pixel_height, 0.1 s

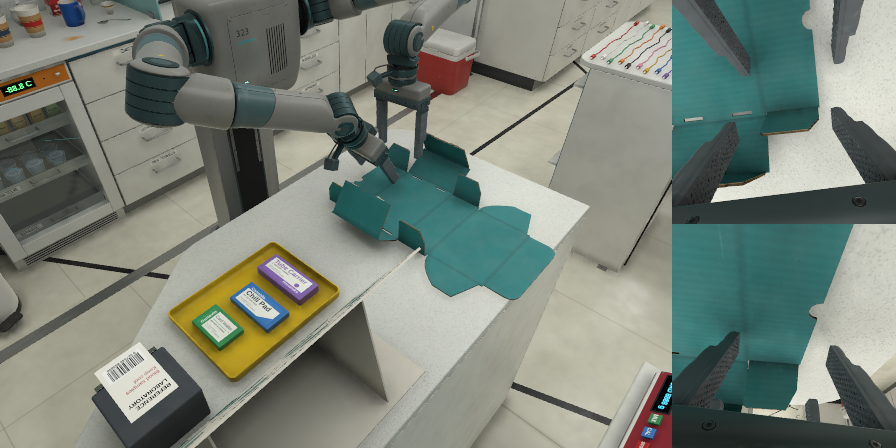R 89 687 966, 36 82 44, -72 -5 69, 93. L 146 649 1007, 4 100 -7, -72 7 69, 99. Base. Camera 718, -1 67 74, 100 2 0

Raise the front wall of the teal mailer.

R376175009500500500500 L402154047500500500500 B500500500
